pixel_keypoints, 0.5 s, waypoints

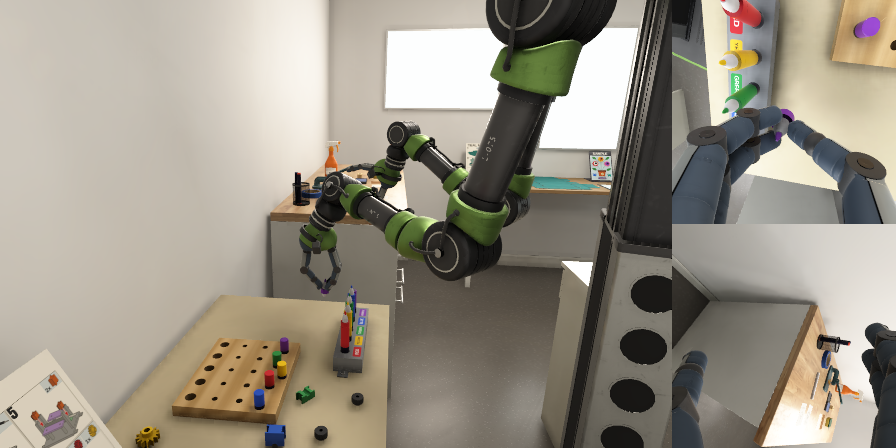R 82 -111 1377, -62 36 69, -40 -91 12, 126, tips 0 -75 146, 12 74 147, -12 74 147. L -30 143 1057, 11 96 26, -99 8 13, 4, tips 0 11 145, 12 -10 148, -12 -9 147. Base. Camera 594, 0 -96 -28

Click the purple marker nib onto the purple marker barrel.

R551422500534478500515416500i500500500m500500500 L508508585510573582517572583t500497499i500505497m500504499 B500500500
